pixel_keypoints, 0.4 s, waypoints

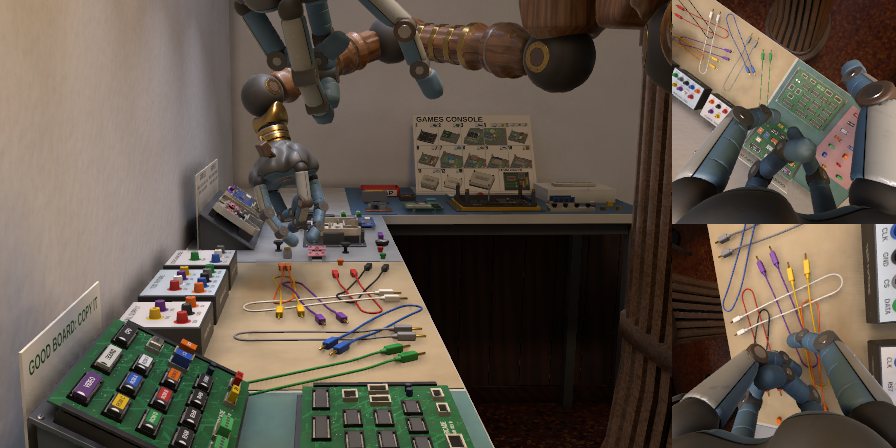R -63 21 1414, 27 94 -21, -51 33 80, 0, tips 0 19 148, 19 0 179, 0 -23 111, -19 0 179. L -11 -129 802, 20 86 47, 97 -11 -22, 64, tips 0 110 179, 20 0 179, 0 26 114, -20 0 179. Base. Camera 383, 0 -98 -18

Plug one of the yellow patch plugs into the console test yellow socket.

R443448480455535465453541467t500507495i499500500m500498503r500500500 L462143500t500500500i501500499m500500500r499500499 B500500500
